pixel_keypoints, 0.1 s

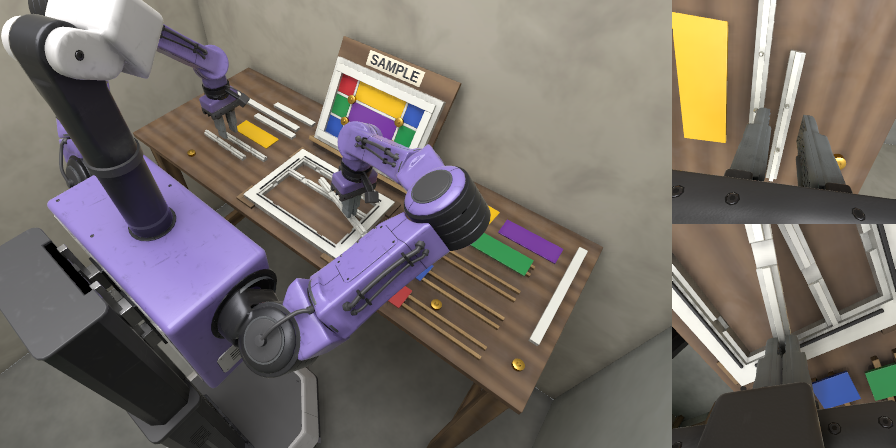R 33 -35 977, -8 64 76, 85 -35 39, 5. L -314 -272 1155, 0 62 78, -66 59 -47, 27. Base. Camera 819, 0 -62 -79

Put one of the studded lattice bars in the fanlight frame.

R489406534482462530488458529 L373300510377359509390348509
